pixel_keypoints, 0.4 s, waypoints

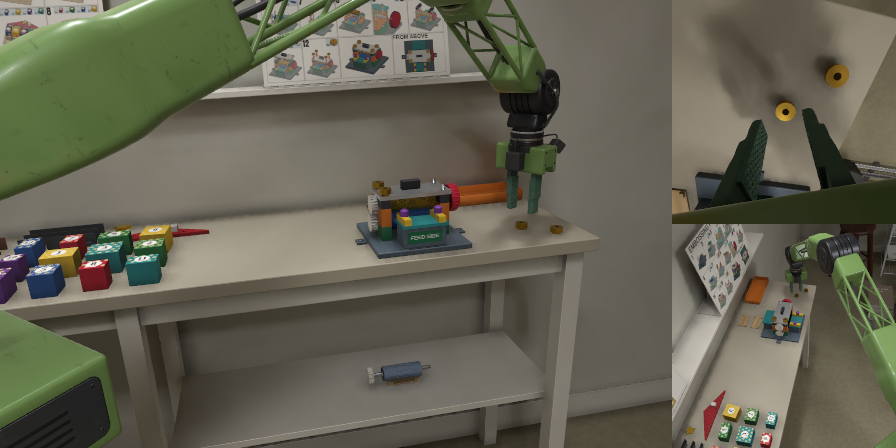R 392 -30 1100, 5 95 32, 59 23 -78, 40. Base. Camera 382, -5 -95 -32

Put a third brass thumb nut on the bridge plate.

R687421509672498508696508509 B500500500
